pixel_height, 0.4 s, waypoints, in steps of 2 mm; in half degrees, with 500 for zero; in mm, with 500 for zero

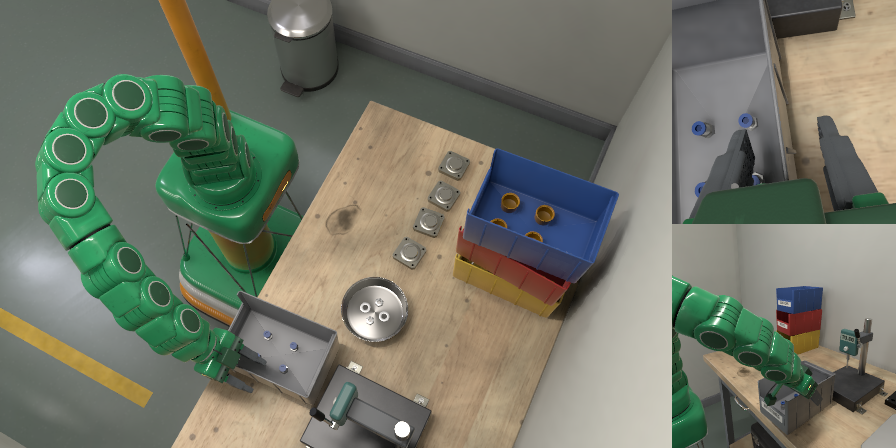R -284 1420 283, 56 79 -25, -40 0 -91, 51. Camera 2417, -7 91 40, 100 8 0

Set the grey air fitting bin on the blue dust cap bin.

R255375493500500500500
